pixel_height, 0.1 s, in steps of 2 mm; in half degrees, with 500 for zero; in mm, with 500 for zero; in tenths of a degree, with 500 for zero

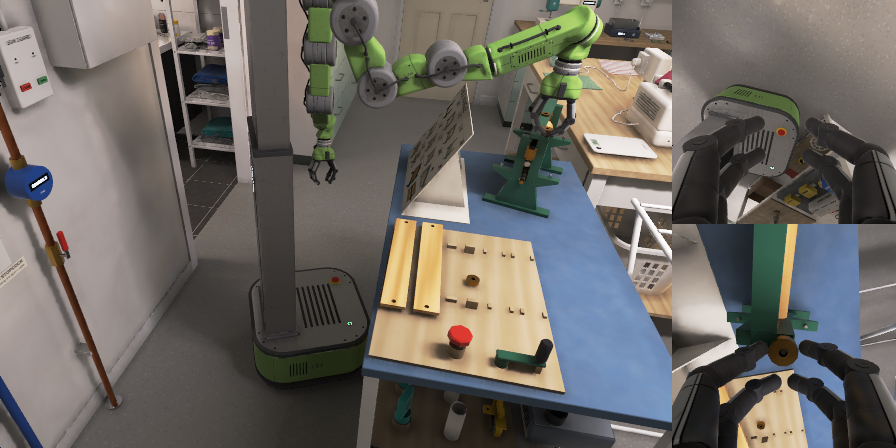R 568 460 1132, 0 100 0, 93 0 -36, 30, tips 18 -23 147, 18 23 147, -18 11 143, -18 -11 143. L -28 970 1752, -1 98 -21, 91 10 40, 40, tips 18 28 147, 18 -27 147, -18 -27 147, -18 27 147. Base. Camera 1574, 2 56 83, 100 -3 0

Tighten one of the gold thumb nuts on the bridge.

R550129557500441500510t500495500i500505499m500514503r500485503 L322179302500500500501t500500500i500500500m500500500r500500500 B500500500
